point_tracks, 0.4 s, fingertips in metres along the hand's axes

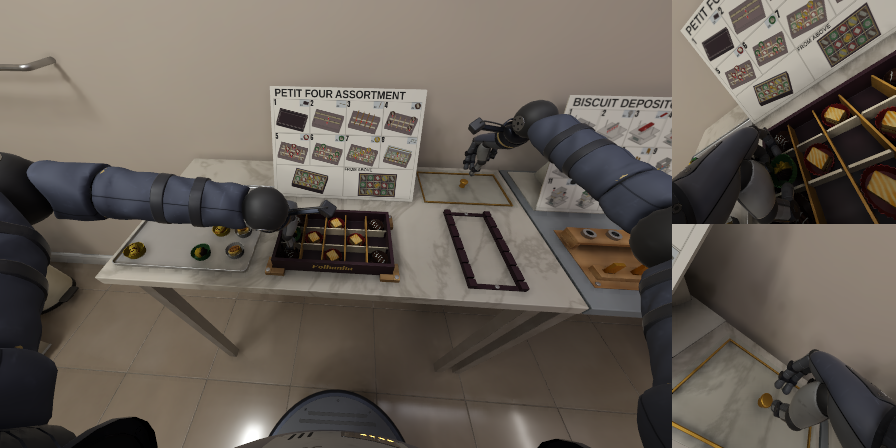R 404 -165 707, 0 67 75, 7 -74 66, 14, tips 15 32 124, 24 62 125, 7 61 125, -10 40 66, -21 39 59. L -108 28 599, 0 67 74, 9 74 -67, 25, tips 16 -20 106, 16 -75 108, 6 -45 65, -10 -43 57, -21 -41 52. Base. Head 2 48. Camera 491, 0 -67 -74
0: (490.0, 128.9, 0.617)
1: (472.2, 171.0, 0.696)
2: (468.6, 164.2, 0.718)
3 thumb: (0.015, 0.032, 0.124)
4 index: (0.024, 0.062, 0.125)
5 middle: (0.007, 0.061, 0.125)
6 ring: (-0.010, 0.040, 0.066)
7 little: (-0.021, 0.039, 0.059)
10: (284.7, 198.8, 0.509)
11: (291.8, 241.2, 0.584)
12: (292.4, 227.4, 0.614)
13 thumb: (0.016, -0.020, 0.106)
14 index: (0.016, -0.075, 0.108)
15 middle: (0.006, -0.045, 0.065)
16 ring: (-0.010, -0.043, 0.057)
17 little: (-0.021, -0.041, 0.052)
base: (0.000, 0.000, 0.000)
head: (0.039, 0.837)

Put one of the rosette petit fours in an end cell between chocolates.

0: (490.0, 128.9, 0.617)
1: (472.1, 171.0, 0.696)
2: (468.6, 164.2, 0.718)
4 index: (0.024, 0.062, 0.126)
10: (284.6, 198.0, 0.508)
11: (291.7, 241.0, 0.581)
12: (292.3, 226.4, 0.613)
13 thumb: (0.015, -0.017, 0.107)
14 index: (0.016, -0.077, 0.108)
15 middle: (0.006, -0.045, 0.066)
16 ring: (-0.010, -0.042, 0.057)
